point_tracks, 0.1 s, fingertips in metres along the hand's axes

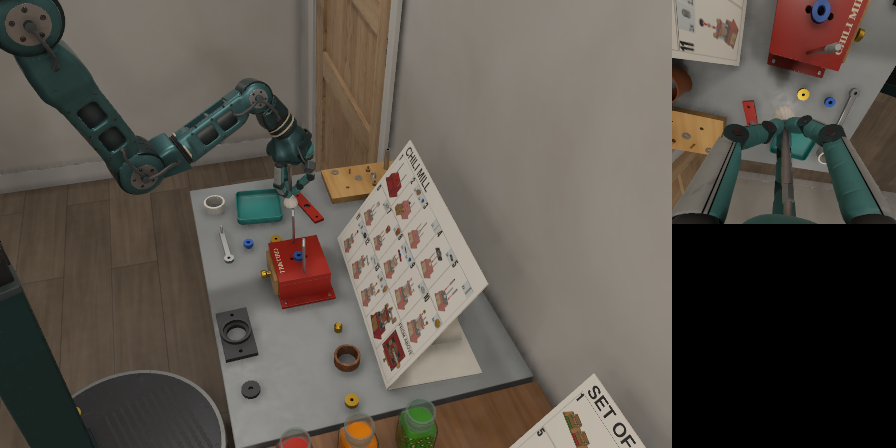R -101 -77 1401, -4 75 66, -100 -3 -2, 2, tips 0 -9 152, 9 5 152, -7 4 152. Base. Camera 1025, 3 -74 -67
0: (288.9, 143.2, 1.322)
1: (294.4, 188.6, 1.401)
2: (284.7, 188.3, 1.401)
3 thumb: (0.000, -0.009, 0.152)
4 index: (0.009, 0.005, 0.152)
5 middle: (-0.007, 0.004, 0.152)
base: (0.000, 0.000, 0.000)

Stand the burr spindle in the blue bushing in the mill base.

0: (290.7, 124.5, 1.273)
1: (299.3, 173.4, 1.350)
2: (282.7, 171.9, 1.352)
3 thumb: (0.000, 0.010, 0.140)
4 index: (-0.017, -0.010, 0.132)
5 middle: (0.017, -0.010, 0.133)
